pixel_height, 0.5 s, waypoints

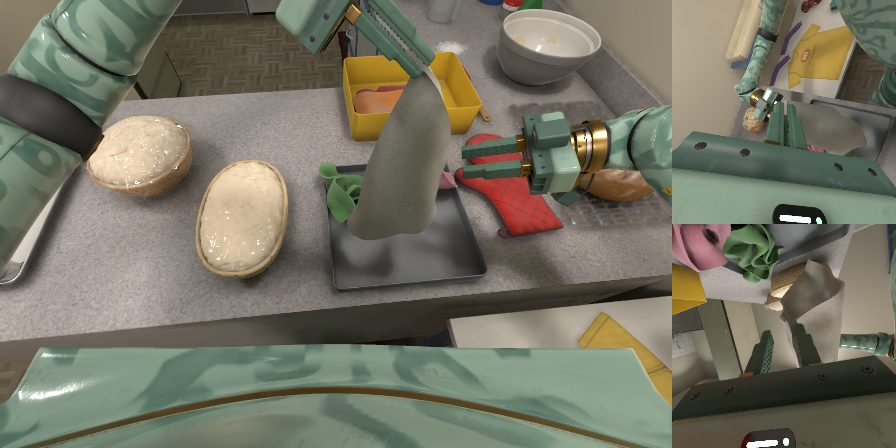R 208 334 303, -91 37 16, -17 0 -98, 31. L 75 153 266, 77 51 -39, -61 77 -20, 3. Base. Head 0 60. Camera 549, 0 87 50, 100 0 0

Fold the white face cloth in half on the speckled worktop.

L415057396500500500502 B500500500
